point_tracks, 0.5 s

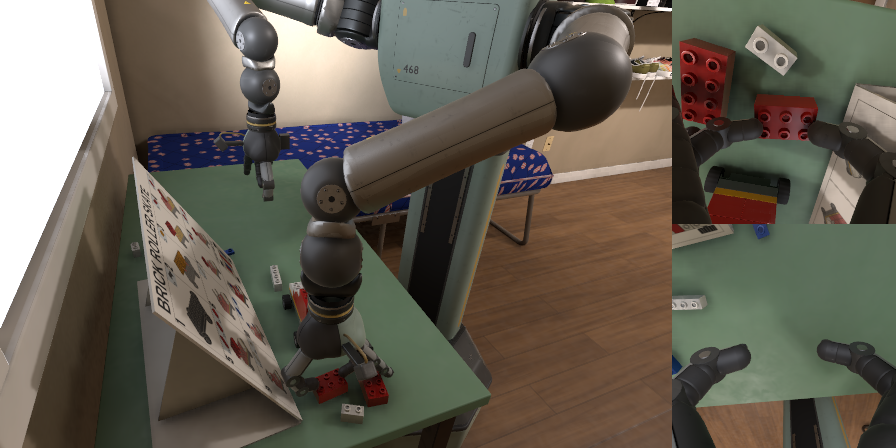R -161 -70 887, -6 86 50, -32 -49 81, 49, tips 0 -34 130, 23 102 129, 0 32 131, -23 101 130. L -10 236 594, -2 85 52, -90 22 -39, 33, tips 0 27 129, 23 -89 140, 0 -23 130, -23 -79 145. Base. Camera 530, 5 -86 -50
0: (261.2, 139.6, 0.827)
1: (265.7, 198.5, 0.859)
2: (260.3, 185.2, 0.915)
3: (0.000, -0.034, 0.130)
4: (0.023, 0.102, 0.129)
5: (0.000, 0.032, 0.131)
6: (-0.023, 0.101, 0.130)
10: (329.5, 322.6, 0.532)
11: (312.3, 387.1, 0.584)
12: (344.0, 374.0, 0.605)
13: (0.000, 0.027, 0.129)
14: (0.023, -0.089, 0.140)
15: (0.000, -0.023, 0.130)
16: (-0.023, -0.079, 0.145)
base: (0.000, 0.000, 0.000)

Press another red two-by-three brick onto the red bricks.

0: (261.3, 139.5, 0.827)
1: (265.8, 198.4, 0.859)
2: (260.4, 185.2, 0.915)
3: (0.000, -0.035, 0.130)
4: (0.023, 0.102, 0.130)
5: (0.000, 0.032, 0.132)
6: (-0.023, 0.102, 0.130)
10: (332.6, 288.8, 0.501)
11: (320.6, 360.6, 0.553)
12: (339.9, 345.9, 0.576)
13: (0.000, 0.022, 0.127)
14: (0.023, -0.088, 0.140)
15: (0.000, -0.017, 0.127)
16: (-0.023, -0.077, 0.146)
